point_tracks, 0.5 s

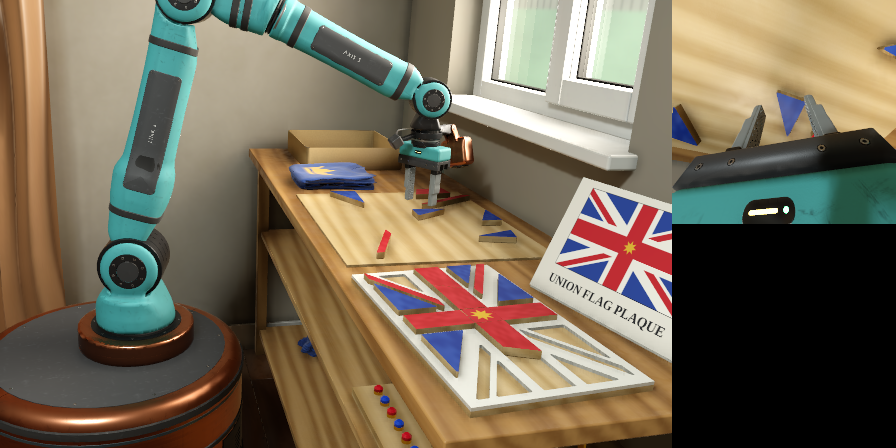R 192 -61 1545, -5 95 30, -71 -24 66, 56. Camera 1202, 5 -95 -30
0: (424.4, 144.0, 1.509)
1: (433.0, 200.0, 1.520)
2: (406.7, 192.8, 1.570)

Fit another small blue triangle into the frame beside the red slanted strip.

0: (422.8, 148.5, 1.527)
1: (430.8, 203.9, 1.536)
2: (405.8, 196.4, 1.589)
